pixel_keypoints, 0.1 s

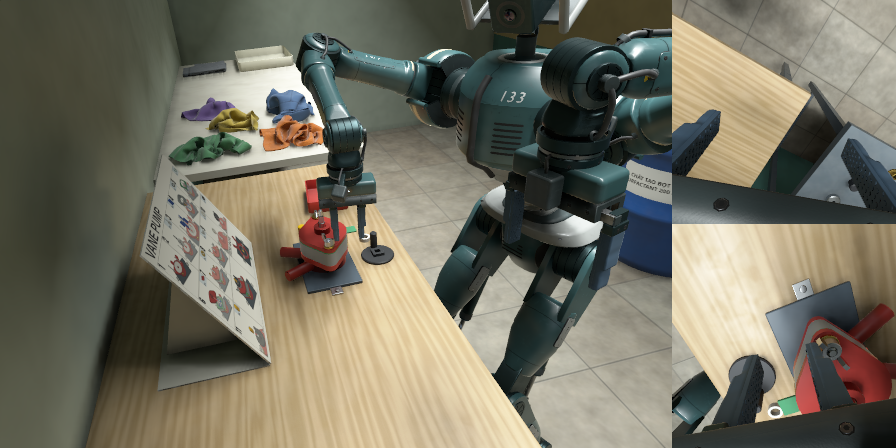R 26 18 992, 6 86 50, -99 10 -5, 40. L 257 35 577, 8 87 49, 50 39 -77, 110. Base. Camera 624, -8 -87 -49

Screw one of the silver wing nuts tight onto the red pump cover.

R500439482519517483489523482 L730403499764582499672510499 B500500500
